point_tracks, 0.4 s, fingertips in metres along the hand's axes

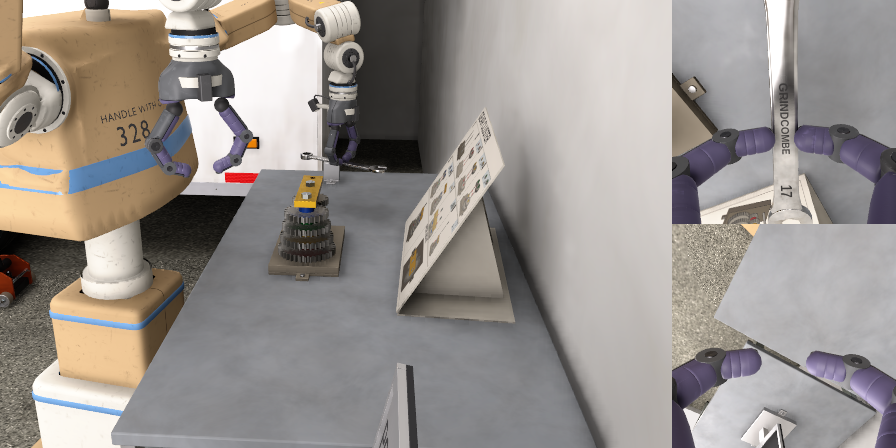R -171 -62 909, -1 93 36, 90 -15 41, 28, tips 0 -23 130, 0 22 131. L 14 -131 1563, -1 93 36, 51 -31 80, 12, tips 0 15 130, 0 -13 131. Base. Camera 562, 1 -93 -36
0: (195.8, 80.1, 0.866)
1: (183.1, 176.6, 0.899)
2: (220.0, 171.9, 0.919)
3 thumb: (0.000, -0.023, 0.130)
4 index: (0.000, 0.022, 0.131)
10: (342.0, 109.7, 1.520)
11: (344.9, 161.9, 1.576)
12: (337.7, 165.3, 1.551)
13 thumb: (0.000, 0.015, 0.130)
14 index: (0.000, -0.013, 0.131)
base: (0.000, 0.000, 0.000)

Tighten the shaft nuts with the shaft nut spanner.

0: (195.7, 80.0, 0.866)
1: (183.2, 176.5, 0.900)
2: (219.9, 171.8, 0.919)
10: (335.4, 103.6, 1.495)
11: (338.7, 157.9, 1.544)
12: (331.0, 159.2, 1.533)
13 thumb: (0.000, 0.012, 0.128)
14 index: (0.000, -0.009, 0.128)
